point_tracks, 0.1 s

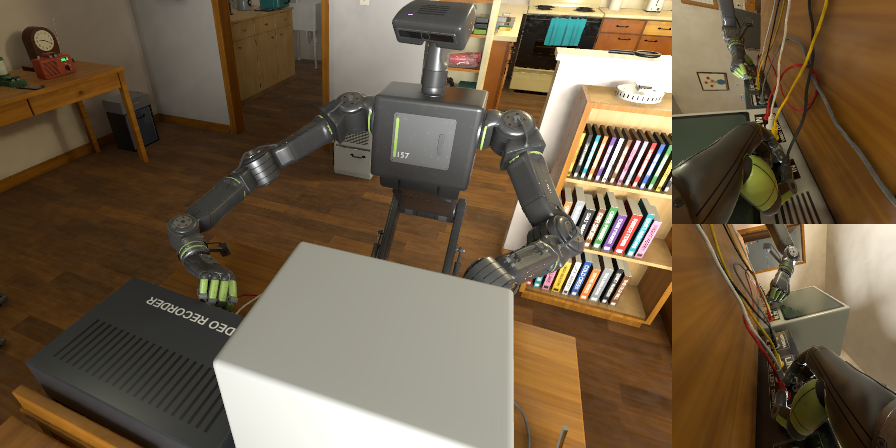R -240 190 797, 4 96 -27, 82 -19 -54, 2, tips 20 34 107, 19 56 107, 6 46 62, -10 43 56, -22 42 51. L 115 264 694, -26 95 -17, 93 21 -29, 2, tips 20 -34 107, 18 -57 108, 7 -45 62, -10 -43 56, -22 -42 51. Base. Camera 1453, 0 -82 -57
0: (217.9, 258.7, 0.830)
1: (212.0, 318.0, 0.803)
2: (219.2, 317.4, 0.791)
3: (0.020, 0.034, 0.107)
4: (0.019, 0.056, 0.107)
5: (0.006, 0.046, 0.062)
6: (-0.010, 0.043, 0.056)
7: (-0.022, 0.042, 0.051)
10: (416.8, 306.4, 0.714)
11: (407.2, 376.1, 0.691)
12: (395.0, 372.2, 0.697)
13: (0.020, -0.034, 0.107)
14: (0.018, -0.057, 0.108)
15: (0.007, -0.045, 0.062)
16: (-0.010, -0.043, 0.056)
17: (-0.022, -0.042, 0.051)
base: (0.000, 0.000, 0.000)

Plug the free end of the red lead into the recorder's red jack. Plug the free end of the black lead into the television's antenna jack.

0: (218.3, 259.2, 0.830)
1: (212.5, 318.4, 0.802)
2: (219.0, 317.9, 0.791)
3: (0.020, 0.055, 0.093)
4: (0.023, 0.039, 0.095)
10: (416.7, 307.1, 0.713)
11: (406.6, 376.7, 0.690)
12: (395.4, 373.1, 0.696)
13: (0.021, -0.056, 0.093)
14: (0.023, -0.037, 0.095)
16: (-0.010, -0.044, 0.056)
17: (-0.021, -0.041, 0.051)
